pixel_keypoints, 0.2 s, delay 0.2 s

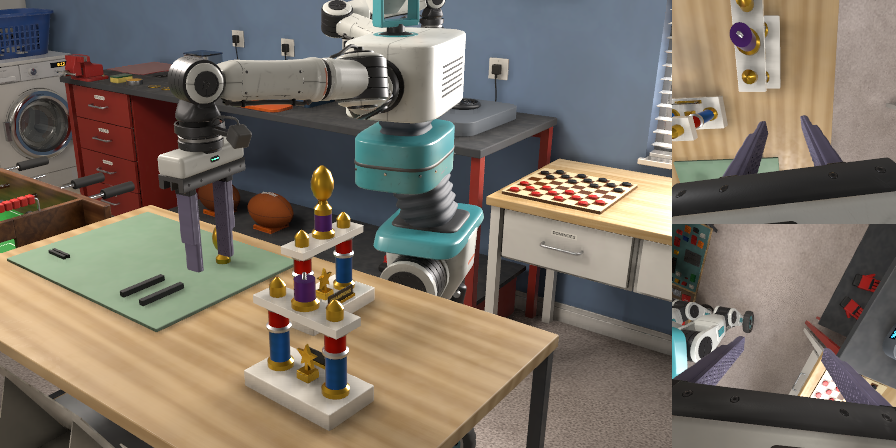R 280 -407 2231, 1 94 35, 40 -33 85, 128. L -186 46 1109, 2 93 36, -55 31 -77, 55. Base. Camera 1506, -1 -94 -35

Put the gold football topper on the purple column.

R593235500 L342432544338556539360528545
